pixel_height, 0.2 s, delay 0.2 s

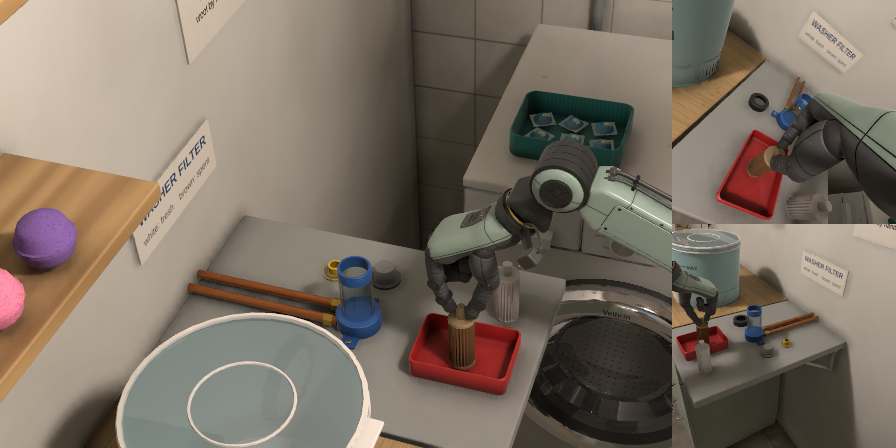R 83 1085 1093, -2 100 -4, -92 0 40, 4, tips 22 39 149, 21 70 151, 8 54 76, -13 52 67. Base. Camera 1198, -5 65 76, 100 8 0

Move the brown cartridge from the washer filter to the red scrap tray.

R460295126500498500511t499491500i499510499m500498505r500498506 B500500500
